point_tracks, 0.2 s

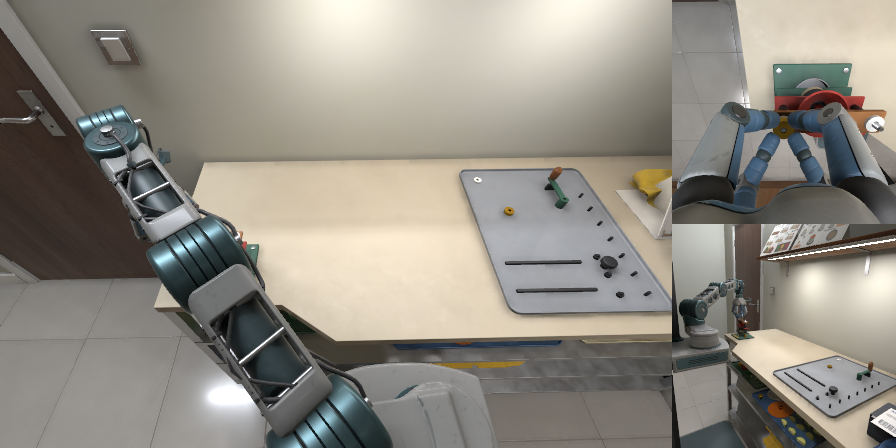R -356 17 713, 0 62 78, 72 55 -43, 22, tips 0 -20 156, 20 0 156, 0 20 156, -21 0 156. Base. Head -3 52. Camera 732, 0 -62 -78
0: (151.0, 193.2, 0.619)
1: (170.5, 225.5, 0.722)
2: (179.9, 235.9, 0.704)
3: (0.000, -0.020, 0.156)
4: (0.020, 0.000, 0.156)
5: (0.000, 0.020, 0.156)
6: (-0.021, 0.000, 0.156)
base: (0.000, 0.000, 0.000)
head: (-0.050, 0.899)

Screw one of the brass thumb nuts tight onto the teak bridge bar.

0: (151.2, 193.2, 0.620)
1: (172.2, 227.3, 0.719)
2: (178.3, 234.1, 0.708)
3: (0.000, -0.013, 0.152)
4: (0.008, 0.000, 0.150)
5: (0.000, 0.007, 0.150)
6: (-0.007, 0.000, 0.149)
head: (-0.049, 0.900)
